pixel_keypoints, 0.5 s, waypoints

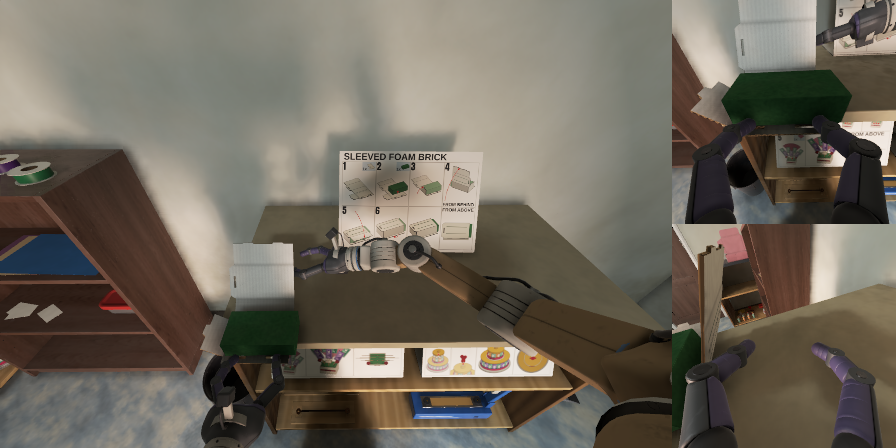R -101 101 667, -91 11 39, 31 -43 85, 66, tips 0 -42 146, 0 41 146. L -163 276 499, -1 -34 94, 100 -1 1, 67, tips 0 42 146, 0 -41 147. Base. Camera 549, 0 -79 -62

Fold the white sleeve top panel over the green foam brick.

R502539536456555541469533527t500500500i500501500 L402761574442677557404677558 B500500500
